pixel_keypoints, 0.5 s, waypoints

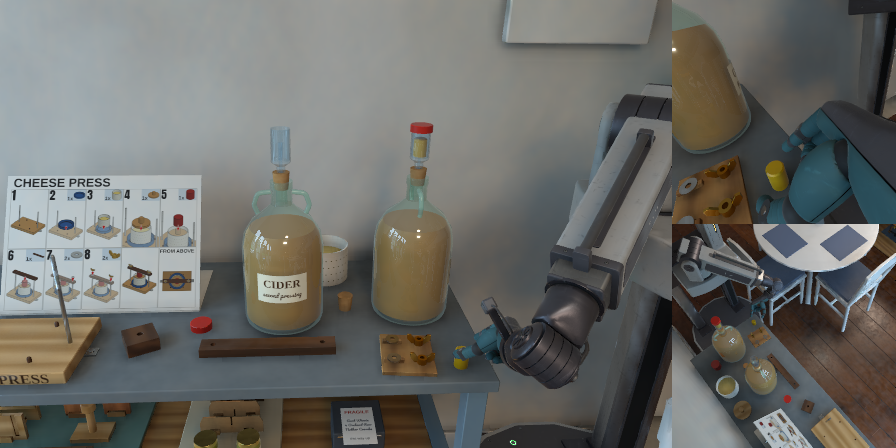R 239 213 930, -56 40 73, 68 -27 68, 32, tips 15 13 122, 15 82 123, 7 37 86, -9 31 78, -19 32 70. Base. Camera 618, 1 -92 -38

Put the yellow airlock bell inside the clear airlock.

R680663547621695546634679540t500505500i500495500m500500500r500500500l500500500 B500500500
